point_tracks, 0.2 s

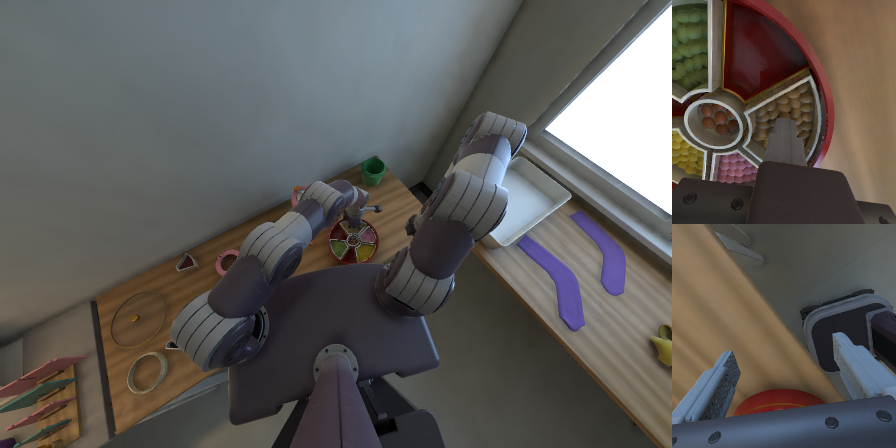R 297 59 876, 0 44 90, 10 89 -44, 94. L 76 10 968, 1 45 90, 7 -89 44, 0. Base. Camera 912, 0 -44 -90
0: (421.7, 224.7, 0.769)
1: (407.4, 225.1, 0.901)
2: (414.8, 251.9, 0.851)
10: (354.4, 211.8, 0.861)
11: (352.6, 223.3, 0.973)
12: (352.4, 227.5, 0.964)
base: (0.000, 0.000, 0.000)

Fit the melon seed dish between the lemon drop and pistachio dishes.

10: (354.0, 209.4, 0.839)
11: (352.2, 221.5, 0.951)
12: (352.1, 225.8, 0.942)
